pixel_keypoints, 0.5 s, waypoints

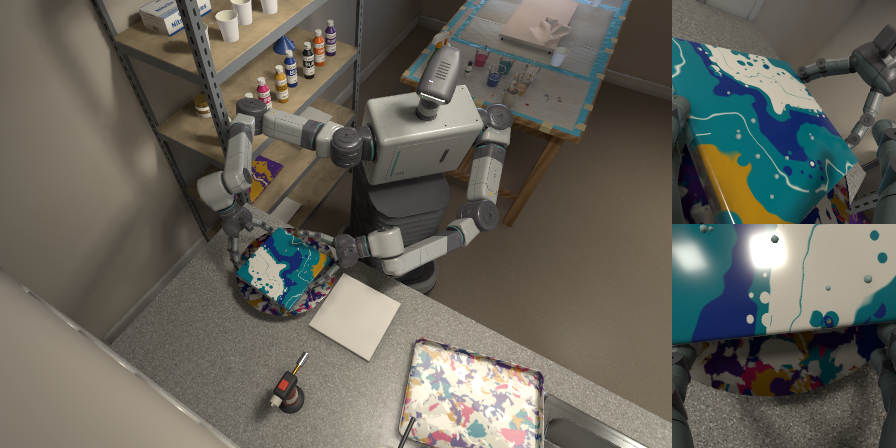R -246 72 1216, 34 71 61, -61 66 -43, 126, tips 0 -75 145, 12 75 146, -12 74 147. L -81 99 1139, -96 22 15, -22 -98 2, 126, tips 0 75 145, 12 -75 146, -12 -80 144. Camera 2035, 0 -58 -81

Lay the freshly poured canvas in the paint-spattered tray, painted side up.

R402485470439505472404556470t500500500i500499501 L506523481459498480470575481i500503501m500515506
